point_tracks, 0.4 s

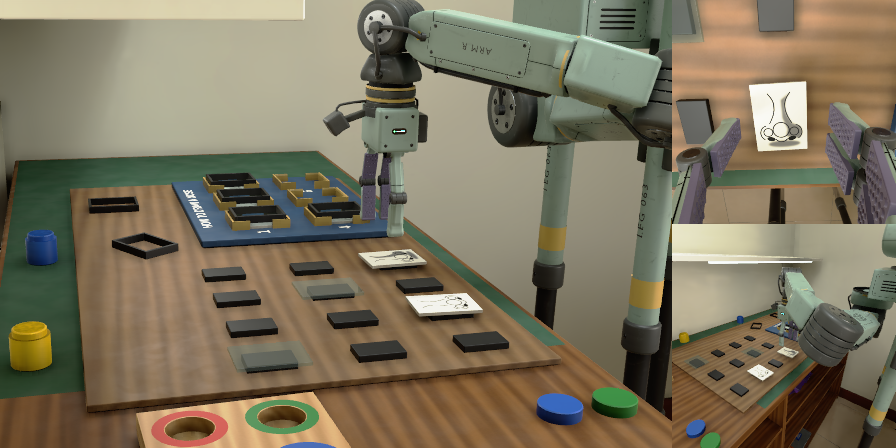R 66 -10 1262, -2 96 27, -24 -27 93, 70. Base. Camera 1209, 2 -96 -27
0: (388.4, 124.8, 1.229)
1: (395.3, 224.3, 1.220)
2: (375.4, 206.4, 1.304)
base: (0.000, 0.000, 0.000)

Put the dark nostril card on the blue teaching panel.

0: (419.3, 138.3, 1.141)
1: (427.3, 245.7, 1.130)
2: (404.7, 225.6, 1.214)
